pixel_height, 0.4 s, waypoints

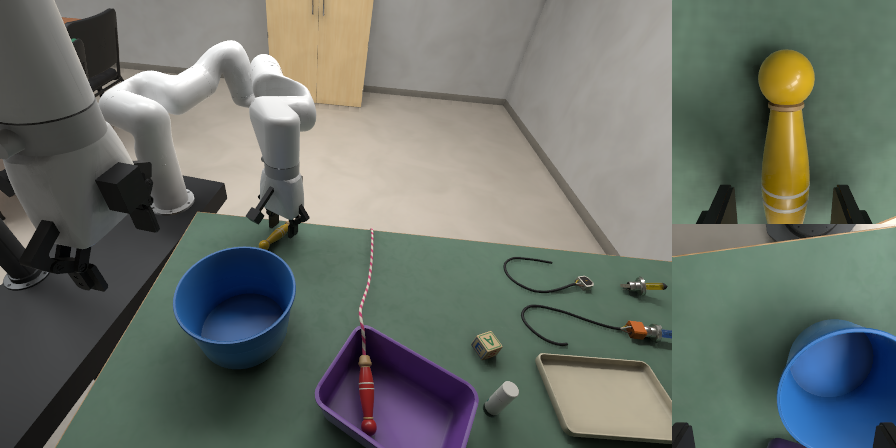R -238 310 278, 0 100 0, 21 0 98, 89. L -93 571 620, -2 100 -5, -84 1 54, 52. Camera 604, 4 67 74, 100 -7 0

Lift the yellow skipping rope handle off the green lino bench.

R120248293 L283223030500500500460
